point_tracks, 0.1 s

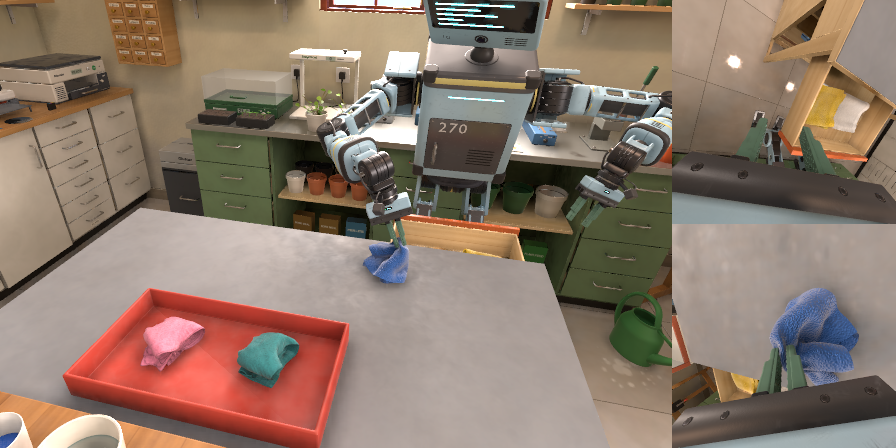R 169 46 1094, 33 88 33, -94 29 18, 9. L 725 -14 1233, -38 82 42, -92 -36 -15, 46. Base. Camera 1476, 2 -86 -50
0: (385.4, 199.6, 1.054)
1: (404.0, 238.8, 1.092)
2: (393.4, 241.9, 1.097)
10: (604.3, 183.7, 1.182)
11: (568.5, 214.3, 1.228)
12: (586.9, 222.2, 1.238)
base: (0.000, 0.000, 0.000)

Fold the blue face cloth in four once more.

0: (397.1, 204.1, 1.057)
1: (410.9, 244.2, 1.099)
2: (401.5, 246.1, 1.102)
10: (604.3, 183.7, 1.182)
11: (568.5, 214.3, 1.227)
12: (586.9, 222.2, 1.237)
